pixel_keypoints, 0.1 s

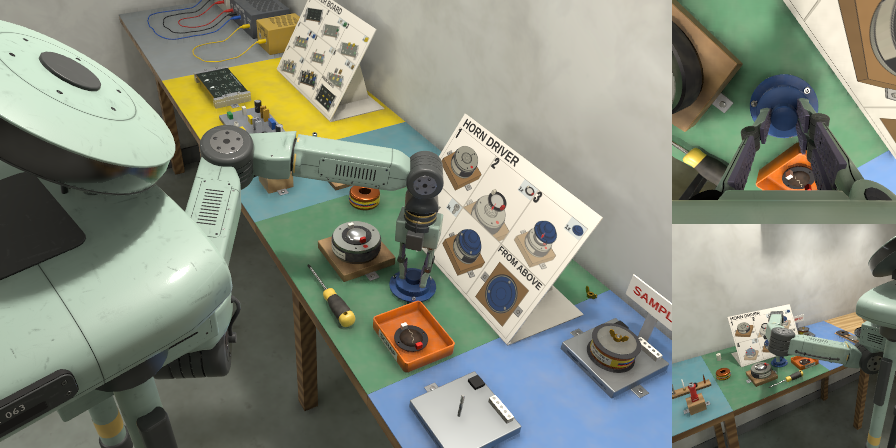R 164 102 1293, 0 78 62, 95 19 -24, 32. Base. Camera 924, 0 -79 -62

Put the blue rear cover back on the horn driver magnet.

R579489493564554492584561494 B500500500
